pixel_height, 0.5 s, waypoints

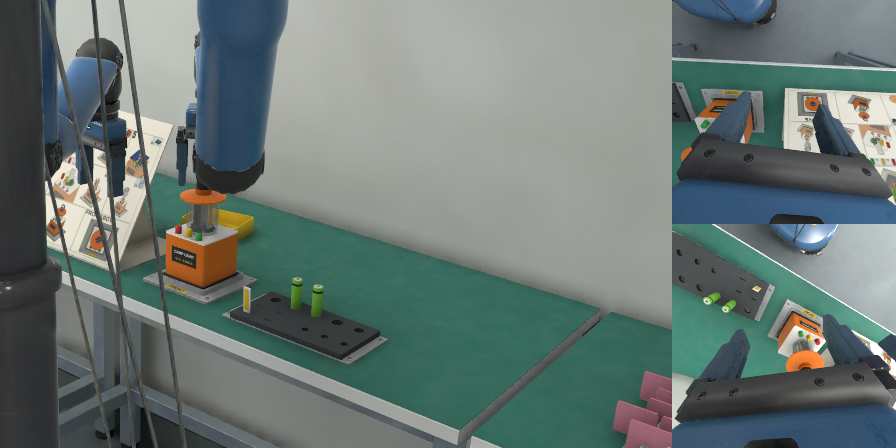R -168 517 1610, 0 100 0, -100 0 -7, 94. L -381 573 1712, 0 100 0, -74 0 68, 80. Base. Camera 765, 2 34 94, 100 -7 0

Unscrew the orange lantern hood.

R212178248 L099182191 B572538556
